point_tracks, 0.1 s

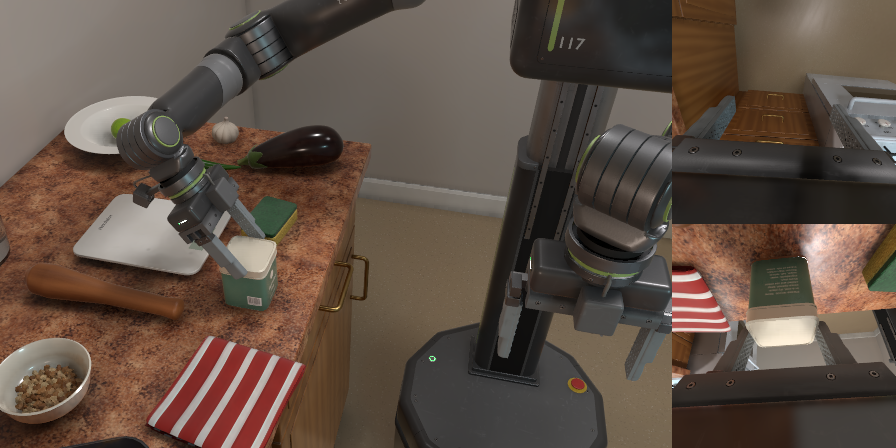R -130 40 929, 55 72 42, 22 -61 76, 71. L 226 126 622, -1 78 63, 97 15 -17, 110. Camera 705, 1 -78 -63
0: (192.2, 188.9, 0.879)
1: (234.6, 271.4, 0.895)
2: (255.4, 230.9, 0.964)
10: (601.0, 261.2, 0.546)
11: (638.2, 364.9, 0.611)
12: (499.6, 340.5, 0.633)

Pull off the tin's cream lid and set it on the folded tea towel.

0: (190.6, 178.8, 0.867)
1: (235.5, 259.0, 0.888)
2: (253.2, 225.4, 0.946)
10: (603.4, 270.9, 0.544)
11: (621.4, 360.6, 0.624)
12: (500.9, 342.6, 0.631)
